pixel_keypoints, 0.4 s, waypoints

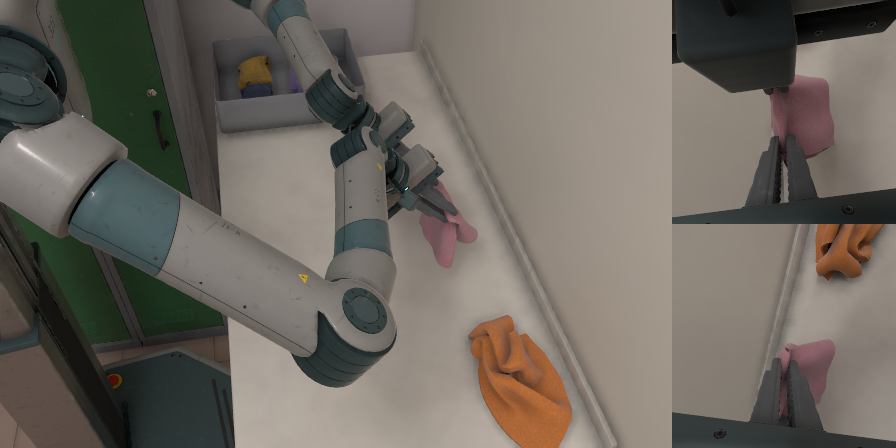R 199 -22 1169, 64 33 70, -70 63 34, 9. L 175 -80 1223, 71 53 47, -70 63 34, 8. Base. Camera 1029, -1 -68 -73

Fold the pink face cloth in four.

R573445499613475500604487499 L548381500586441499595430501 B500500500
